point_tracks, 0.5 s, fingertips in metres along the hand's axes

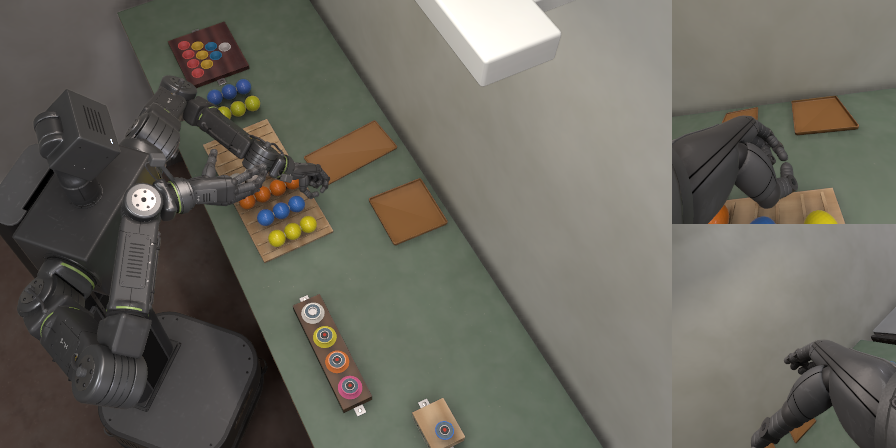R -183 -116 1423, 36 -62 70, 93 32 -19, 81, tips 13 -10 103, 18 89 104, 3 90 105, -11 90 102, -24 88 86. L -41 -75 1968, 37 78 51, -73 58 -35, 0, tips 15 -31 90, 16 -48 92, 5 -37 63, -8 -34 55, -18 -33 50. Base. Camera 1729, -3 -52 -85
0: (205.8, 199.5, 1.340)
1: (212.2, 152.3, 1.433)
2: (261.1, 169.1, 1.414)
3 thumb: (0.013, -0.010, 0.103)
4 index: (0.018, 0.089, 0.104)
5 middle: (0.003, 0.090, 0.105)
6 ring: (-0.011, 0.090, 0.102)
7 little: (-0.024, 0.088, 0.086)
10: (300.9, 155.3, 1.906)
11: (316.3, 195.8, 1.964)
12: (322.0, 191.4, 1.971)
13 thumb: (0.015, -0.031, 0.090)
14 index: (0.016, -0.048, 0.092)
15 middle: (0.005, -0.037, 0.063)
16 ring: (-0.008, -0.034, 0.055)
17 little: (-0.018, -0.033, 0.050)
base: (0.000, 0.000, 0.000)

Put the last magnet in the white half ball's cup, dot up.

0: (205.8, 199.6, 1.340)
1: (212.3, 152.4, 1.433)
2: (261.1, 169.2, 1.414)
10: (290.5, 127.8, 1.994)
11: (311.1, 162.6, 2.061)
12: (314.7, 157.3, 2.070)
